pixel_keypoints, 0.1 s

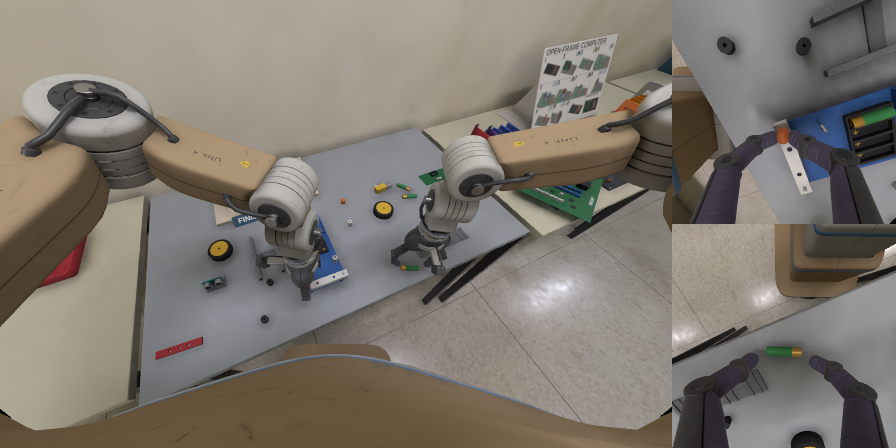R 196 99 583, 0 58 82, -100 -3 2, 58, tips 0 -38 146, 0 37 146. L -67 143 544, 0 58 81, -7 -81 58, 8, tips 0 12 144, 0 -13 145. Base. Head 0 54. Camera 1373, 0 -58 -81

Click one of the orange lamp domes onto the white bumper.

R591519501591557500558555501t500500500i500500500 L465558515471585508471596517t500472483i500541472 B500500500 E501500
